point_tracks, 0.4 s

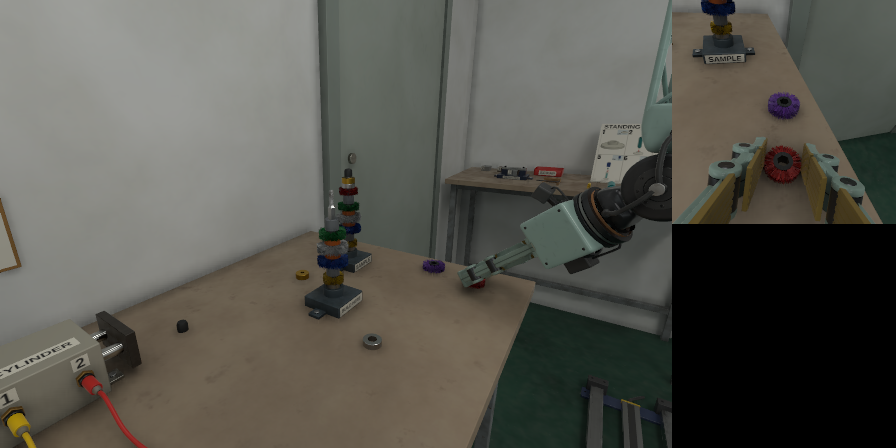R 291 99 723, -41 44 80, 83 -18 52, 42. Camera 351, -2 -95 -30
0: (527.4, 249.0, 0.627)
1: (468.2, 275.3, 0.707)
2: (487.1, 267.7, 0.740)

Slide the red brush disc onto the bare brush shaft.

0: (513.7, 221.4, 0.604)
1: (455.7, 251.3, 0.686)
2: (472.7, 245.5, 0.714)
